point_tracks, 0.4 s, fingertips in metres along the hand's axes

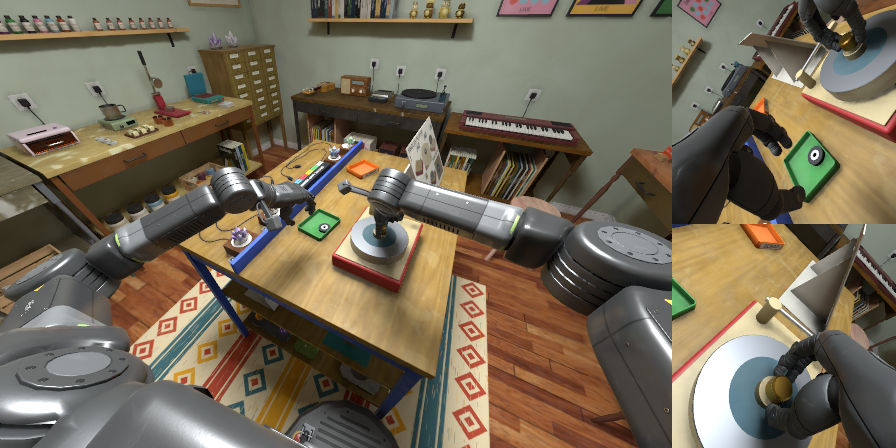R 130 10 646, 0 73 68, 38 -63 68, 30, tips 15 24 124, 24 69 125, 7 70 125, -10 41 58, -22 40 53. L -101 -23 636, 6 49 87, -75 59 -28, 44, tips 15 -17 124, 23 -77 125, 6 -76 125, -10 -40 66, -21 -39 60. Base. Camera 578, 0 -73 -68
0: (386.7, 192.2, 0.565)
1: (377.8, 232.3, 0.629)
2: (382.0, 221.2, 0.664)
3 thumb: (0.015, 0.024, 0.124)
4 index: (0.024, 0.069, 0.125)
5 middle: (0.007, 0.070, 0.125)
6 ring: (-0.010, 0.041, 0.058)
7 little: (-0.022, 0.040, 0.053)
10: (289.4, 188.5, 0.532)
11: (290.3, 221.5, 0.627)
12: (308.3, 208.3, 0.645)
13 thumb: (0.015, -0.017, 0.124)
14 index: (0.023, -0.077, 0.125)
15 middle: (0.006, -0.076, 0.125)
16 ring: (-0.010, -0.040, 0.066)
17 little: (-0.021, -0.039, 0.060)
base: (0.000, 0.000, 0.000)

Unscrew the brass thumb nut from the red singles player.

0: (386.1, 192.1, 0.565)
1: (373.1, 228.4, 0.641)
2: (386.0, 224.5, 0.653)
3 thumb: (0.015, 0.029, 0.124)
4 index: (0.024, 0.064, 0.125)
5 middle: (0.007, 0.066, 0.125)
6 ring: (-0.010, 0.040, 0.066)
7 little: (-0.021, 0.039, 0.059)
10: (289.2, 188.4, 0.532)
11: (290.2, 221.5, 0.628)
12: (308.3, 208.3, 0.646)
14 index: (0.024, -0.076, 0.125)
